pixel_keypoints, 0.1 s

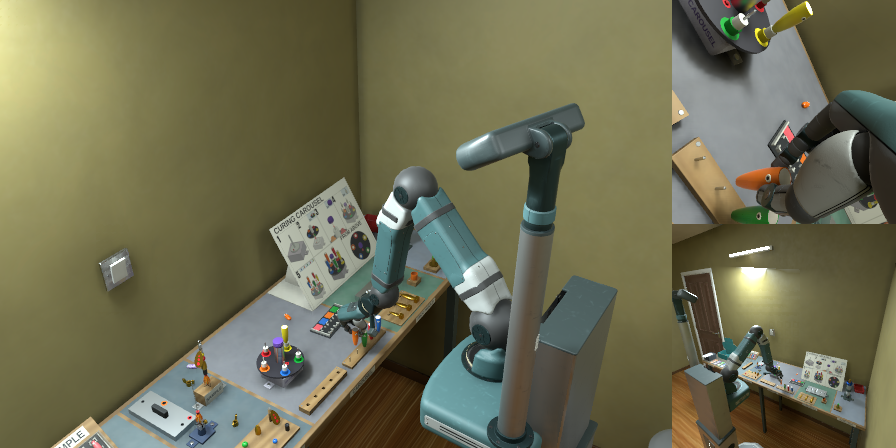R 54 308 1874, 18 67 72, -90 -19 40, 5, tips 15 32 124, 16 60 125, 7 44 68. Base. Camera 1317, -4 -86 -51

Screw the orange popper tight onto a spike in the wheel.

R502614486511651489506649486t501510497i501491497m500500497 B500500500
